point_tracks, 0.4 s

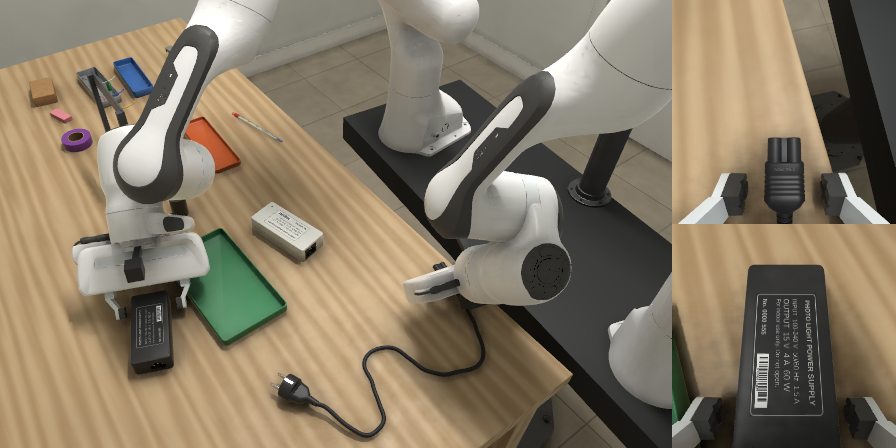R -297 132 944, 16 99 3, -97 16 -17, 80. L 191 87 996, -24 10 96, 93 -26 26, 48. Camera 795, 1 -70 -72
0: (137.7, 231.3, 0.941)
1: (181.8, 299.2, 0.953)
2: (118.0, 310.7, 0.936)
10: (482.3, 273.0, 0.880)
11: (465.3, 268.8, 1.005)
12: (430.2, 280.3, 0.987)

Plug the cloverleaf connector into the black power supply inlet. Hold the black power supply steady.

0: (138.4, 234.8, 0.943)
1: (182.3, 302.7, 0.955)
2: (118.6, 314.0, 0.938)
10: (480.7, 274.4, 0.886)
11: (464.0, 270.1, 1.011)
12: (429.0, 281.6, 0.993)
